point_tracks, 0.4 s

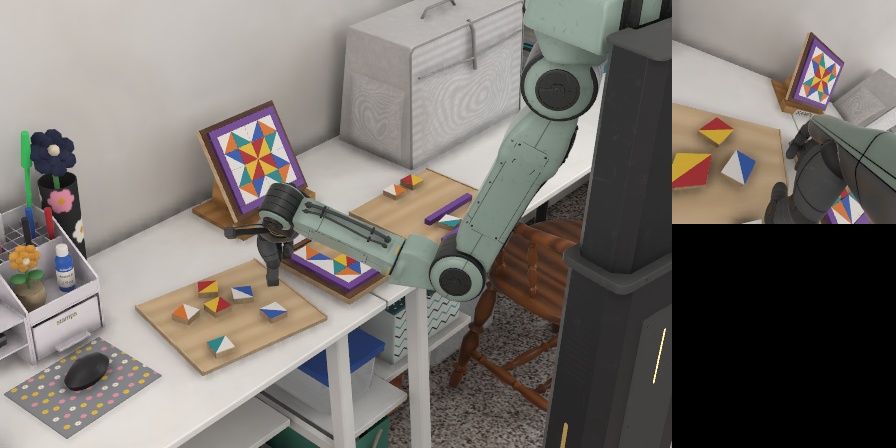R -131 100 2173, 1 85 53, -12 -52 84, 25, tips 22 25 129, 22 87 130, 8 52 89, -13 49 79. Base. Camera 1283, 1 -85 -53
0: (267.9, 221.9, 2.110)
1: (271.0, 278.5, 2.154)
2: (269.5, 266.0, 2.192)
3: (0.022, 0.025, 0.129)
4: (0.022, 0.087, 0.130)
5: (0.008, 0.052, 0.089)
6: (-0.013, 0.049, 0.079)
base: (0.000, 0.000, 0.000)

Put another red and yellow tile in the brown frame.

0: (223.8, 241.1, 2.073)
1: (232.3, 297.4, 2.120)
2: (221.2, 286.3, 2.152)
3: (0.022, 0.025, 0.128)
5: (0.008, 0.052, 0.090)
